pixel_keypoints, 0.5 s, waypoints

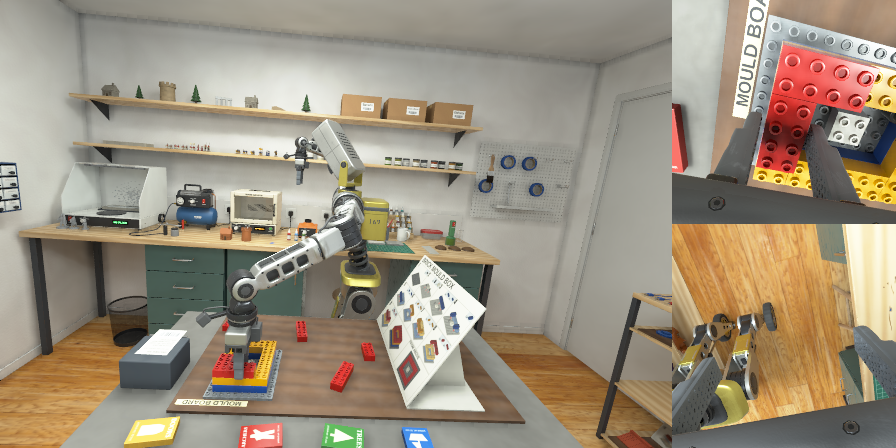R -198 -228 1662, -7 98 18, -1 -19 98, 110. L -227 343 731, -7 98 19, -5 -19 98, 37. Base. Camera 1379, 7 -98 -18

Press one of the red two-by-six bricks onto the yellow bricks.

R464403500 L428622509425677515428704502
